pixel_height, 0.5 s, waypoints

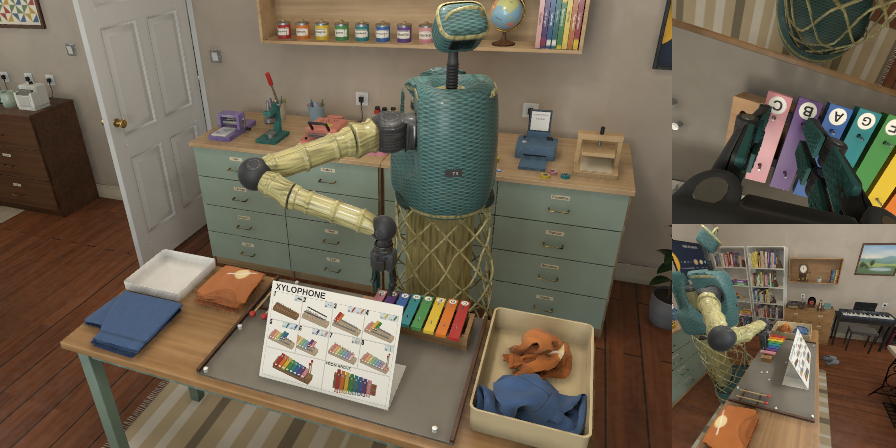R 112 1140 1622, 0 100 0, 92 0 -38, 41. Base. Camera 1266, -2 48 88, 100 5 0

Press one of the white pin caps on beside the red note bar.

R410311145500500500500 B500500500
